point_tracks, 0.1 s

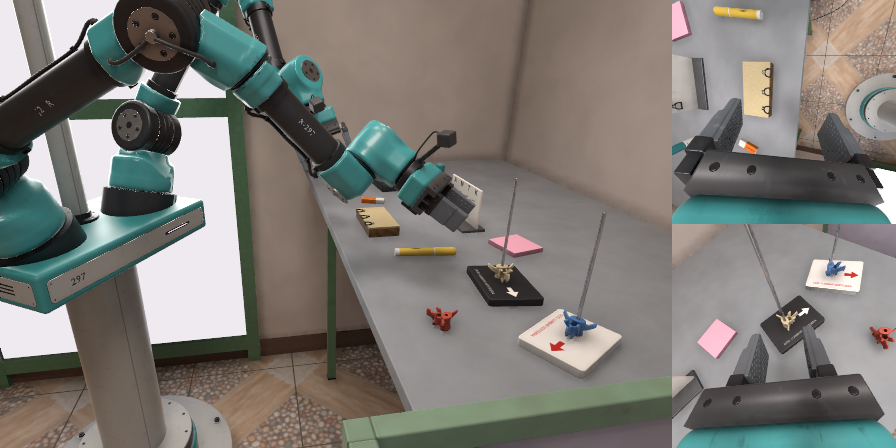R 214 -17 744, 75 63 -18, -48 35 -80, 45. L -17 -145 956, 34 94 -1, -94 34 7, 94. Camera 376, 0 -93 -37
0: (404.4, 171.2, 0.766)
1: (463.2, 207.4, 0.770)
2: (453.8, 219.7, 0.718)
10: (309.1, 107.0, 0.957)
11: (303.3, 166.5, 0.961)
12: (351.3, 148.8, 0.952)

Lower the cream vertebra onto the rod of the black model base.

0: (402.5, 169.6, 0.767)
1: (461.1, 205.9, 0.772)
2: (451.6, 218.1, 0.720)
10: (309.1, 107.0, 0.957)
11: (303.3, 166.5, 0.961)
12: (351.3, 148.7, 0.952)
